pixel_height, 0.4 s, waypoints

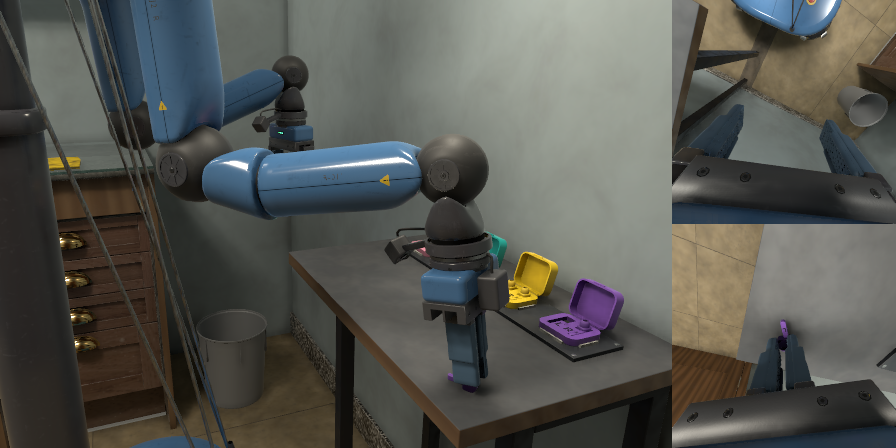R 152 333 539, 14 98 -11, 60 0 80, 11. L -93 262 1158, 0 100 0, -66 0 75, 94. Base. Camera 358, 0 29 96, 100 -1 0

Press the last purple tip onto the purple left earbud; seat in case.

R475349045501494500489 L291181096 B500500500
